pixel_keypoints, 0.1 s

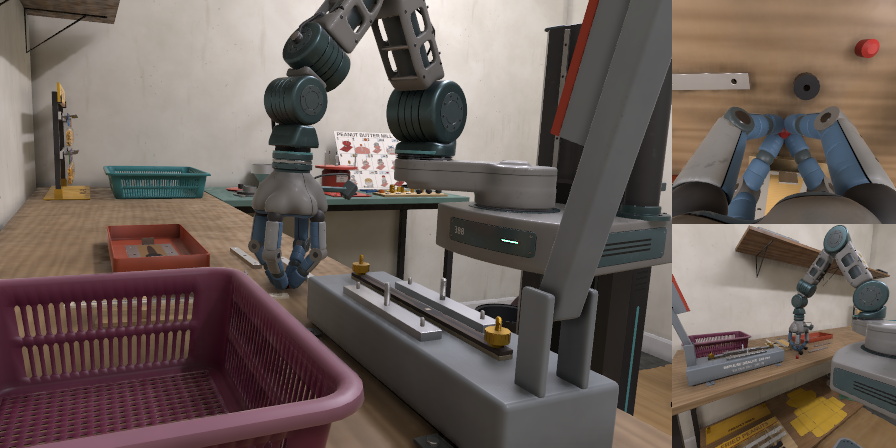R -76 79 846, -7 99 13, -36 10 -93, 8, tips 0 -13 157, 14 0 157, 0 15 158, -14 0 157. Camera 230, 3 -99 -15

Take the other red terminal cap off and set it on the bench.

R454462499453577495446582504t500515492i483502490m500477486r518502490
